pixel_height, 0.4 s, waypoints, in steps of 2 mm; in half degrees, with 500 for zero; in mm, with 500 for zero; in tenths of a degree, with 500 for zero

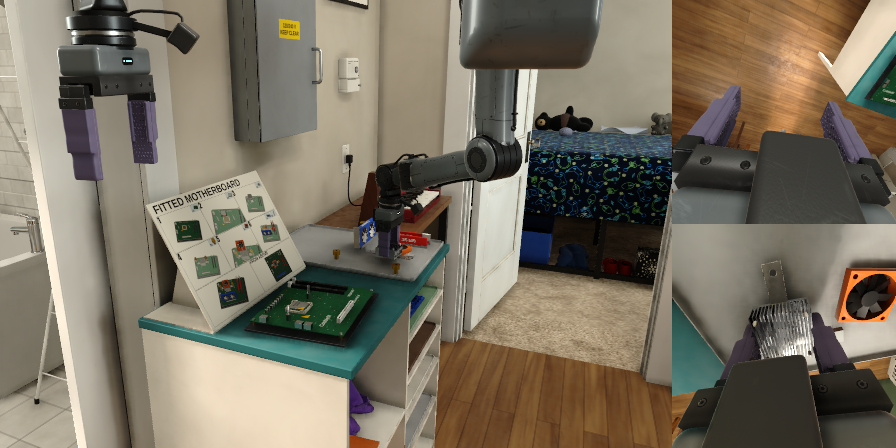R 148 496 1435, 0 100 0, 49 0 87, 57. L -247 102 605, 0 100 0, 24 0 97, 94. Base. Camera 1321, 0 28 96, 100 0 0

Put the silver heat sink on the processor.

R378234440500472500490 L118159610 B500500500
